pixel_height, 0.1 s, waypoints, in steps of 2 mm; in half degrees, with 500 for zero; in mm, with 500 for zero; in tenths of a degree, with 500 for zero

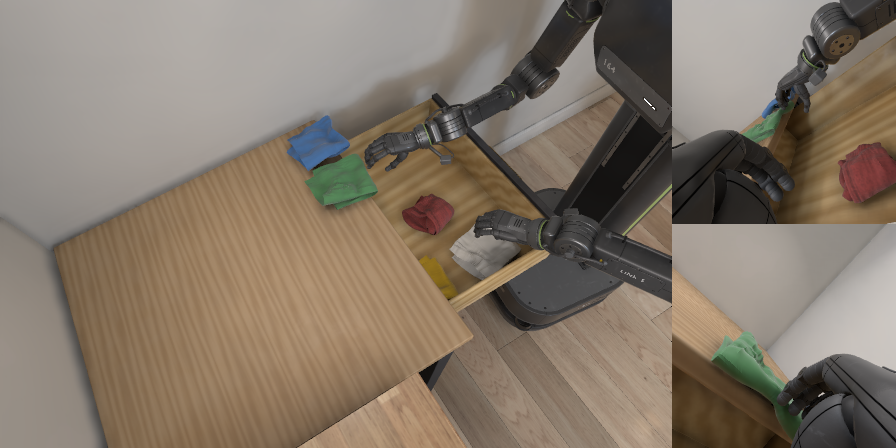R 28 975 707, -59 79 -14, -77 -61 -18, 50, tips 13 9 105, 18 71 106, 3 71 105, -11 73 102, -23 75 92. L 270 950 493, -29 94 19, 79 35 -50, 30, tips 13 -18 105, 17 -61 105, 3 -61 105, -11 -61 102, -23 -63 92. Base. Camera 1802, -8 87 48, 100 9 0

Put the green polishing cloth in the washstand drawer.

R379165418496499519499t500498500i500501500m500501500r500500500l500500500 L490230426500500500501t500499500i500500500m500499500r500501500l500500500 B500500500
